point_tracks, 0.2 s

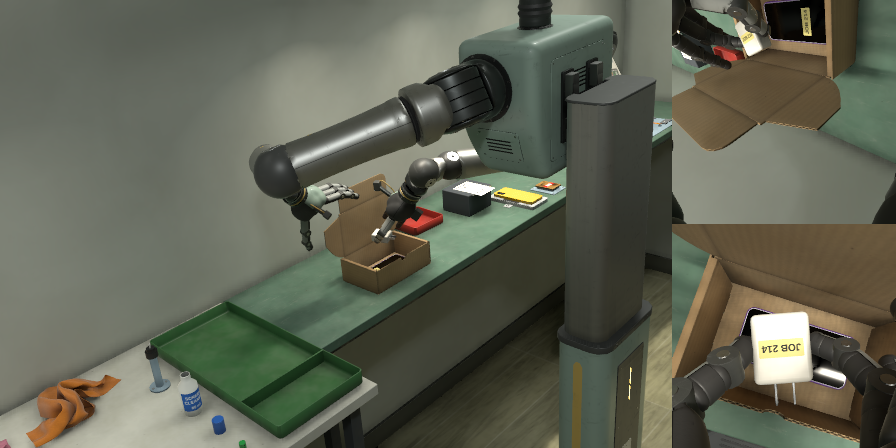R 128 25 1955, -40 66 63, 42 -48 77, 33, tips 0 -28 144, 23 77 145, 0 23 146, -23 78 145. L -14 -11 1839, 52 37 77, -60 80 2, 126, tips 0 89 136, 23 -87 139, 0 -87 138, -23 -87 138. Base. Camera 1798, -11 -91 -40
0: (402.0, 202.3, 1.879)
1: (378.2, 236.9, 1.935)
2: (385.3, 227.4, 1.976)
3: (0.000, -0.028, 0.144)
4: (0.023, 0.077, 0.145)
5: (0.000, 0.023, 0.146)
6: (-0.023, 0.078, 0.145)
10: (303.4, 200.0, 1.747)
11: (312.5, 241.3, 1.840)
12: (346.3, 195.8, 1.837)
13: (0.000, 0.089, 0.136)
14: (0.023, -0.087, 0.139)
15: (0.000, -0.087, 0.138)
16: (-0.023, -0.087, 0.138)
base: (0.000, 0.000, 0.000)

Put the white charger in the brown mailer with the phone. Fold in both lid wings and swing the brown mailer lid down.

0: (398.8, 215.0, 1.889)
1: (377.3, 248.4, 1.950)
2: (382.6, 241.3, 1.979)
3: (0.000, -0.001, 0.134)
5: (0.000, -0.016, 0.127)
10: (301.5, 200.4, 1.745)
11: (311.4, 241.2, 1.839)
12: (344.7, 195.2, 1.835)
14: (0.023, -0.087, 0.138)
